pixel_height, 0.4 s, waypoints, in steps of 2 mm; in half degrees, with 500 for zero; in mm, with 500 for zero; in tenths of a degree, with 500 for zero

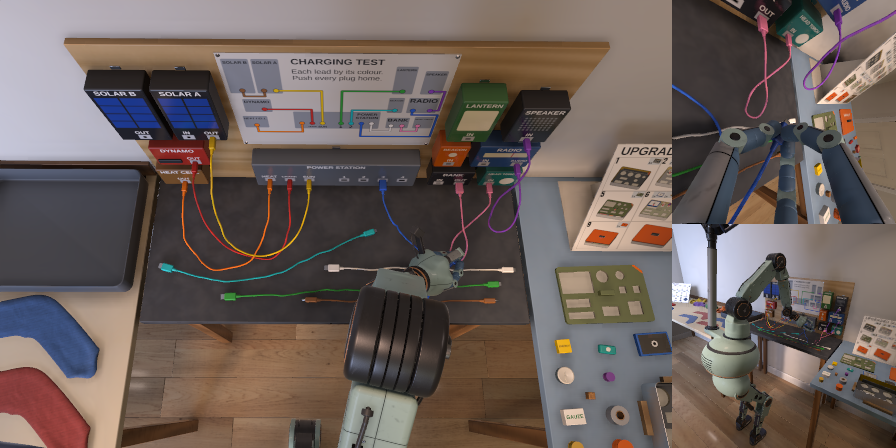R 269 988 293, 67 58 46, 73 -41 -55, 5, tips 0 -12 147, 4 2 143, -10 11 147. Base. Camera 1877, 1 94 35, 100 -1 0

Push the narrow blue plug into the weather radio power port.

R494268416500555501495t500508496i500500500m507490495
